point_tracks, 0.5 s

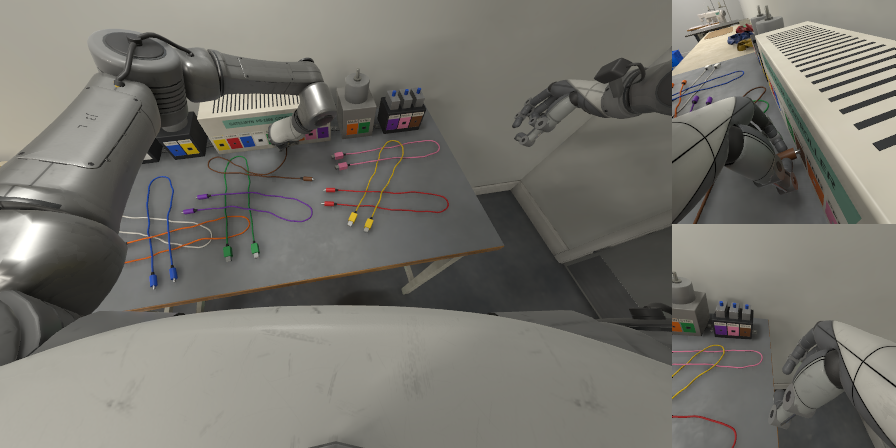R 392 -200 488, -33 36 87, 26 -85 45, 13, tips 16 30 122, 18 71 124, 7 47 80, -11 43 72. L -164 -269 748, -6 9 99, 99 -15 8, 1, tips 18 -39 122, 19 -64 123, 7 -48 68, -11 -47 60. Base. Head 0 62. Camera 1389, 0 -47 -88
0: (587.5, 80.2, 0.383)
1: (516.1, 136.1, 0.480)
2: (514.5, 125.9, 0.495)
3: (0.016, 0.030, 0.122)
4: (0.018, 0.071, 0.124)
5: (0.007, 0.047, 0.080)
6: (-0.011, 0.043, 0.072)
10: (279.1, 123.1, 0.629)
11: (288.9, 142.0, 0.749)
12: (282.6, 142.7, 0.748)
13: (0.018, -0.039, 0.122)
14: (0.019, -0.064, 0.123)
15: (0.007, -0.048, 0.068)
16: (-0.011, -0.047, 0.060)
base: (0.000, 0.000, 0.000)
head: (-0.001, 1.081)

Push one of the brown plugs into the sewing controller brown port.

0: (587.3, 80.2, 0.383)
1: (516.0, 136.0, 0.480)
2: (514.4, 125.9, 0.495)
3: (0.016, 0.029, 0.122)
5: (0.007, 0.047, 0.081)
6: (-0.010, 0.043, 0.072)
10: (279.0, 122.0, 0.631)
11: (288.7, 141.0, 0.751)
12: (282.6, 141.8, 0.749)
13: (0.022, -0.070, 0.106)
14: (0.026, -0.035, 0.104)
16: (-0.011, -0.047, 0.061)
